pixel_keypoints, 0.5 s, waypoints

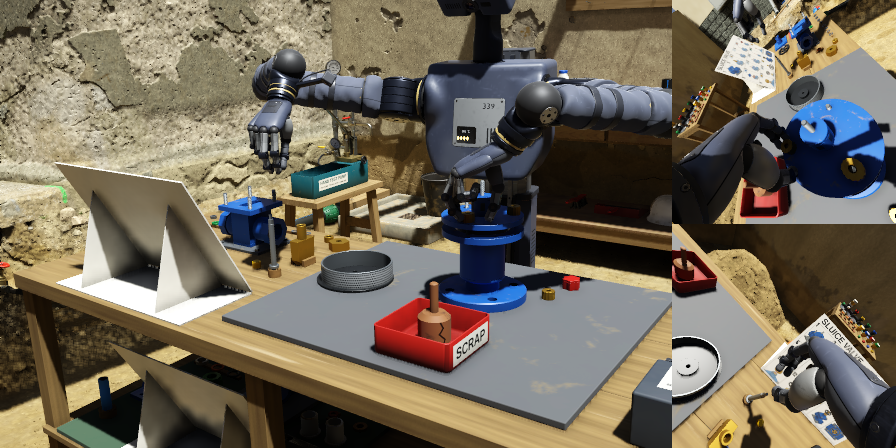R -119 -122 1501, 5 96 27, -40 27 -88, 22, tips 15 29 124, 24 65 125, 6 65 125, -10 40 66, -22 39 60. L 246 -19 1280, 4 96 27, 92 7 -38, 38, tips 15 -22 124, 24 -78 126, 7 -72 125, -10 -41 66, -21 -39 60. Camera 536, -5 -96 -27

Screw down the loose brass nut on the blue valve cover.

R439324500448408502437414498t501499500i500500500m500500500r500500500l501500499 L631382508642479519619483497t501498500i500506499m499503499r500500500l500500499
